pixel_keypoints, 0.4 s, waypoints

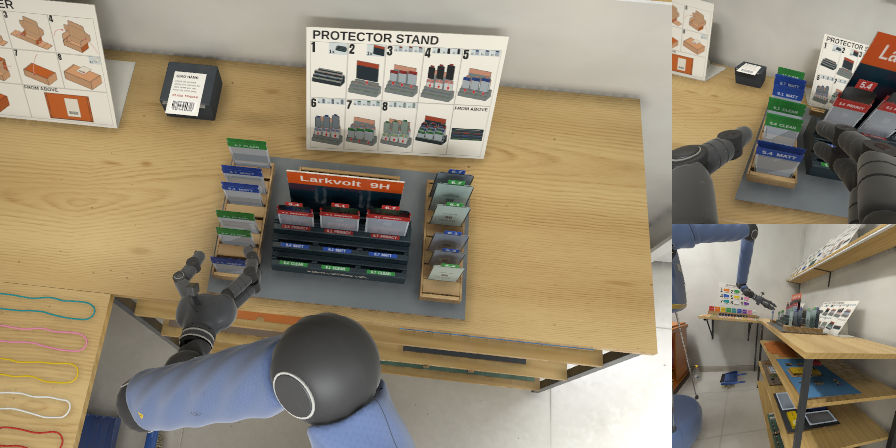R -222 70 1253, 11 -69 72, 99 -1 -16, 82, tips 0 -53 176, 15 51 178, -15 52 178. Base. Camera 2200, 0 -36 -93

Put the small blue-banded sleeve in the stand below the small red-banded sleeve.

R373621501362550501414551501t500500500i500500500m500499501 B500500500
